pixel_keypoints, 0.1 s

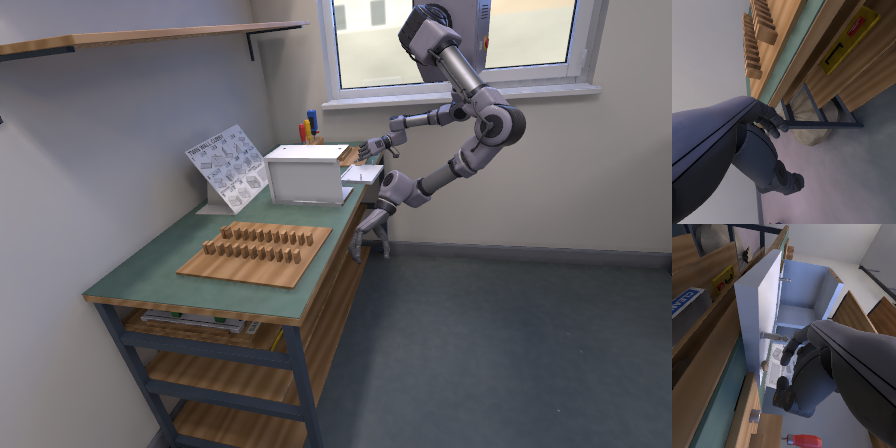R 108 -314 1776, -82 35 46, -39 26 -89, 6, tips 15 31 109, 22 62 110, 5 44 74, -11 40 66, -27 37 60. L 106 97 1075, 16 98 -11, 98 -16 -6, 65, tips 15 -6 124, 24 -87 125, 5 -87 125, -14 -86 122, -36 -87 109. Base. Camera 1417, -11 -88 -47

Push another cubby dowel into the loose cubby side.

R542379500521398498520398505t500500500i500500500m500500500r500500500l500500499 L528488500548545500523552500t500500500i500500500m500500500r500500500l499500499 B500500500
